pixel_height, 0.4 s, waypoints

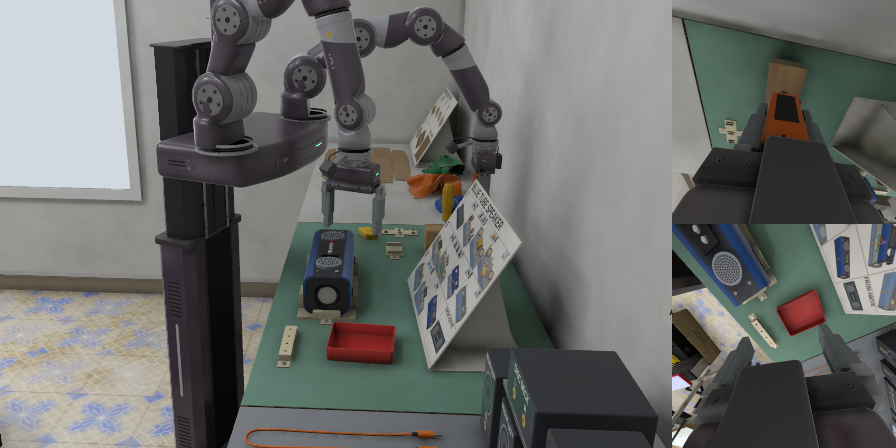R 38 453 1299, 0 100 1, 92 1 -39, 94. L 389 532 1759, 0 100 1, -5 1 -100, 46. Base. Camera 697, 0 33 94, 100 -1 0

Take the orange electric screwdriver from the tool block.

R376213247521500491500 L481170234500500500490 B500500500
